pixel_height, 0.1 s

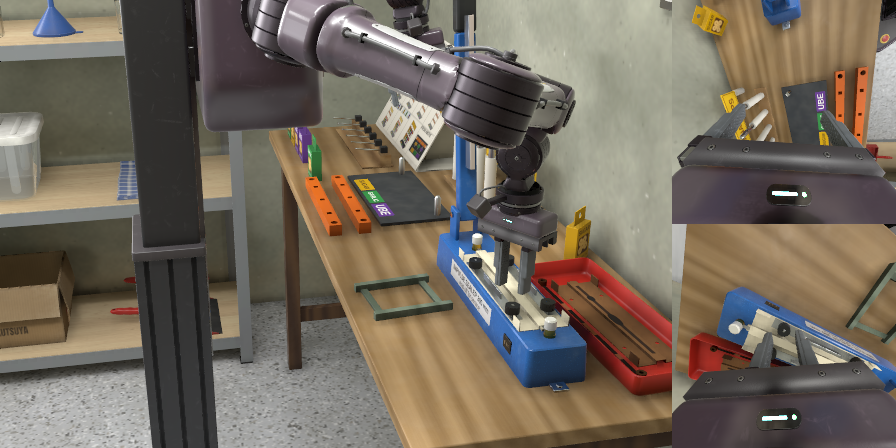R 265 606 1227, 0 100 0, -68 0 73, 32. L 174 445 1744, 21 98 -7, -97 22 7, 110. Base. Camera 726, 0 38 92, 100 1 0

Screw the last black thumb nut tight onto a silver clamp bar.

R501269147500499500500 L424093281 B500500500
